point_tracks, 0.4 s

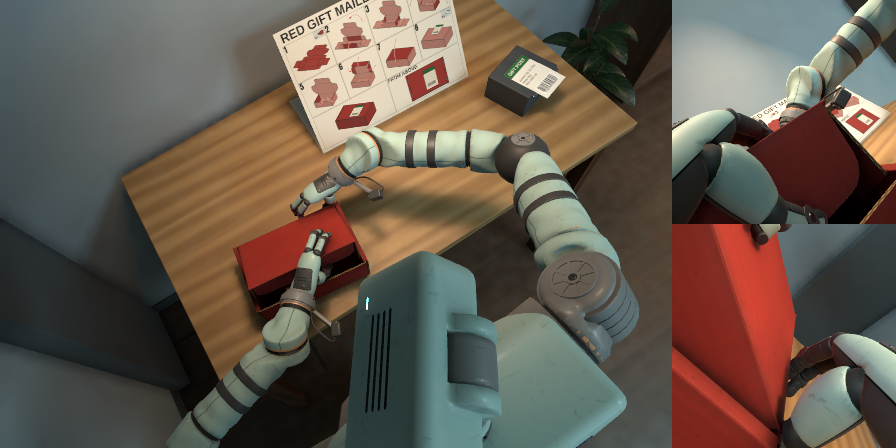R -52 -24 1100, -17 52 84, -92 22 -33, 35, tips 13 16 104, 18 63 105, 4 63 105. L -19 55 994, 36 -33 87, 7 94 33, 54, tips 14 -6 105, 18 -73 105, 3 -72 105. Base. Camera 1811, -12 -42 -90
0: (319.5, 179.9, 0.999)
1: (323.0, 209.5, 1.109)
2: (299.6, 214.8, 1.091)
3: (0.013, 0.016, 0.104)
4: (0.018, 0.063, 0.105)
5: (0.004, 0.063, 0.105)
10: (300.0, 276.4, 0.889)
11: (327.1, 267.8, 1.006)
12: (324.1, 233.3, 0.982)
13: (0.014, -0.006, 0.105)
14: (0.018, -0.073, 0.105)
15: (0.003, -0.072, 0.105)
base: (0.000, 0.000, 0.000)

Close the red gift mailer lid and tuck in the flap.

0: (319.6, 179.9, 0.999)
1: (323.1, 209.4, 1.109)
2: (299.6, 214.8, 1.091)
10: (300.1, 276.0, 0.889)
11: (326.8, 264.5, 1.003)
12: (324.6, 238.1, 0.986)
13: (0.013, -0.017, 0.104)
14: (0.017, -0.067, 0.105)
15: (0.003, -0.069, 0.105)
